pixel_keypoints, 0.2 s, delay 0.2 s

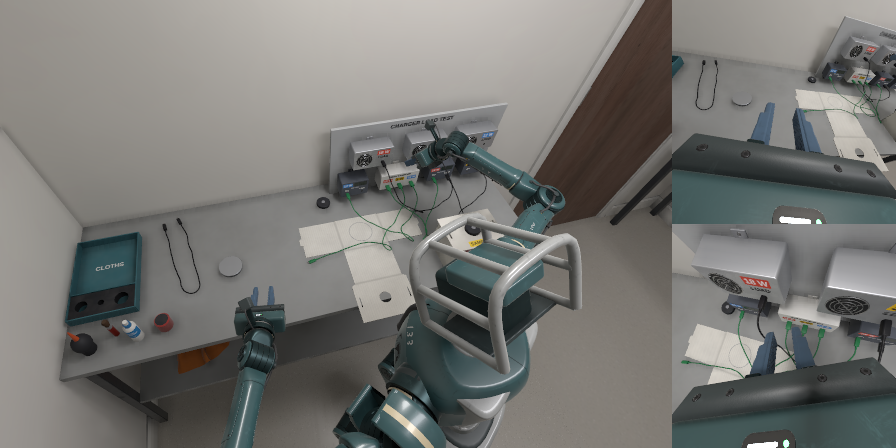R 261 -218 1307, -45 9 89, 75 -51 43, 23. L -183 173 956, -10 -50 86, 100 -6 8, 27. Base. Camera 1139, 3 -61 -79

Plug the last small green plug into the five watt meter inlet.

R585395466556419460562408464 L423652500 B500500500
